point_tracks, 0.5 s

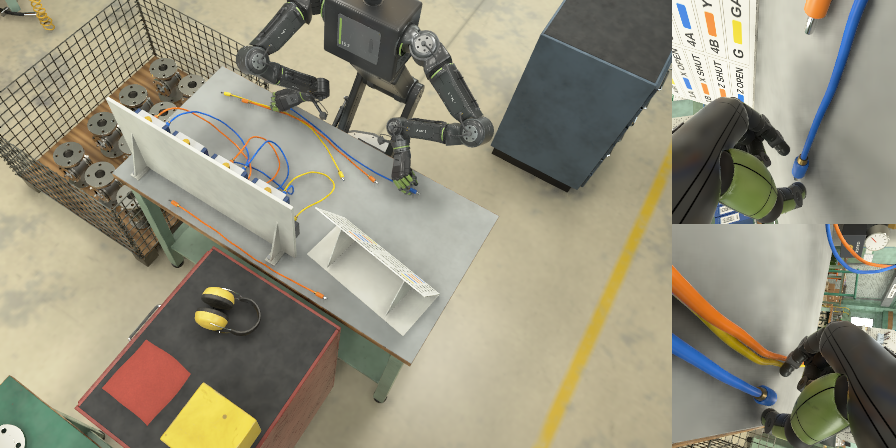R -224 -472 2226, -45 -22 86, -82 49 -30, 22, tips 15 22 124, 15 73 125, 6 43 74, -10 41 66, -22 40 59. L 272 -131 2048, 61 67 42, 52 -74 42, 18, tips 15 -24 124, 15 -70 125, 7 -44 74, -10 -40 66, -21 -39 60. Base. Camera 2550, 3 -48 -88
0: (289.3, 103.1, 2.122)
1: (282.0, 99.7, 2.232)
2: (273.0, 104.3, 2.220)
3: (0.015, 0.022, 0.124)
4: (0.015, 0.073, 0.125)
5: (0.006, 0.043, 0.074)
6: (-0.010, 0.041, 0.066)
7: (-0.022, 0.040, 0.059)
10: (391.9, 162.5, 1.997)
11: (413.4, 182.7, 2.056)
12: (408.5, 190.2, 2.040)
13: (0.015, -0.024, 0.124)
14: (0.015, -0.070, 0.125)
15: (0.007, -0.044, 0.074)
16: (-0.010, -0.040, 0.066)
17: (-0.021, -0.039, 0.060)
base: (0.000, 0.000, 0.000)

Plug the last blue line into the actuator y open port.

0: (290.5, 102.9, 2.118)
1: (282.2, 100.1, 2.227)
2: (275.1, 103.7, 2.217)
3: (0.015, 0.028, 0.125)
4: (0.015, 0.065, 0.126)
5: (0.006, 0.044, 0.073)
7: (-0.021, 0.040, 0.059)
10: (391.8, 163.1, 2.001)
11: (413.2, 183.2, 2.059)
12: (408.3, 190.7, 2.044)
